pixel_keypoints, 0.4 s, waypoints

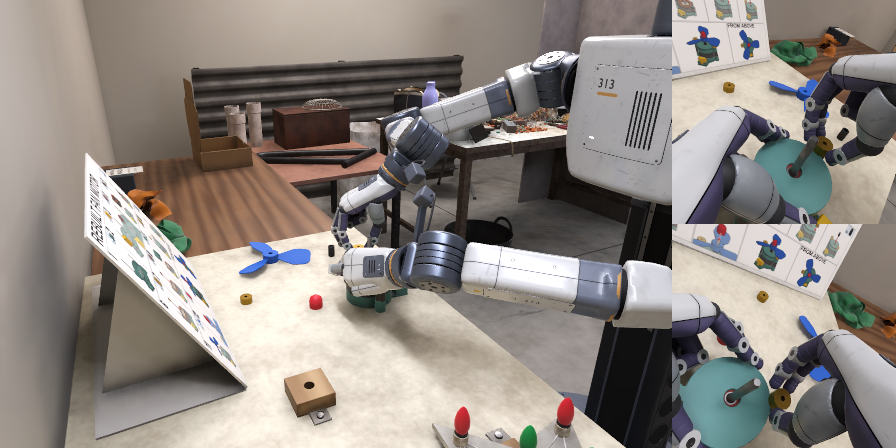R 43 42 895, -1 93 38, -100 -3 6, 18, tips 10 30 124, 24 60 125, 6 65 125, -10 43 56, -22 42 51. L 58 80 858, 10 22 97, 99 3 -11, 80, tips 15 2 126, 24 -94 127, 6 -91 125, -10 -43 56, -22 -42 51. Base. Camera 462, -2 -92 -38

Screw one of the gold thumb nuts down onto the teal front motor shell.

R523441501531526520513537482t504494500i500507500m500504500r500497507l500498505 L528549500555566501507563499t503483502i500503501m500511499r500501500l500500500 B500500500
